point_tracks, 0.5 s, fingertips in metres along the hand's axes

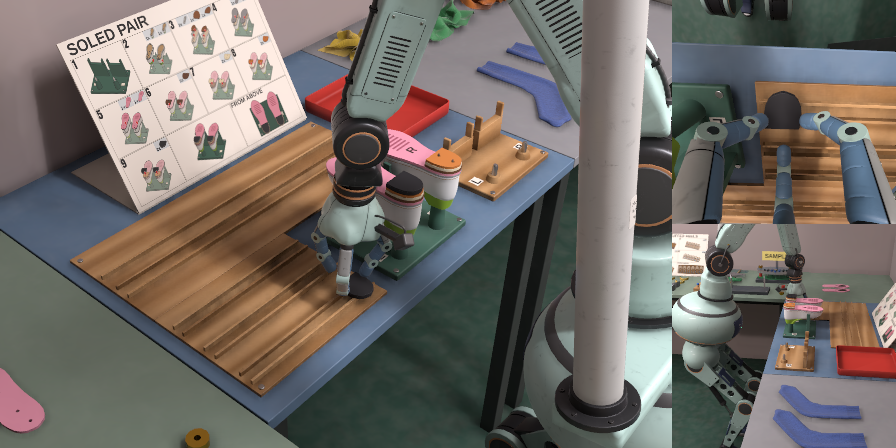R 16 73 1256, -6 76 64, -93 19 -32, 42, tips 0 -29 146, 25 15 146, -25 14 146. Base. Camera 849, 1 -79 -61
0: (351.4, 209.6, 1.179)
1: (364.7, 267.8, 1.266)
2: (326.2, 276.5, 1.246)
3 thumb: (0.000, -0.029, 0.146)
4 index: (0.025, 0.015, 0.146)
5 middle: (-0.025, 0.014, 0.146)
base: (0.000, 0.000, 0.000)

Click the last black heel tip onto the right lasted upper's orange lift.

0: (352.6, 201.6, 1.171)
1: (368.2, 262.2, 1.255)
2: (328.2, 270.7, 1.237)
3 thumb: (0.000, -0.030, 0.147)
4 index: (0.025, 0.014, 0.146)
5 middle: (-0.025, 0.014, 0.147)
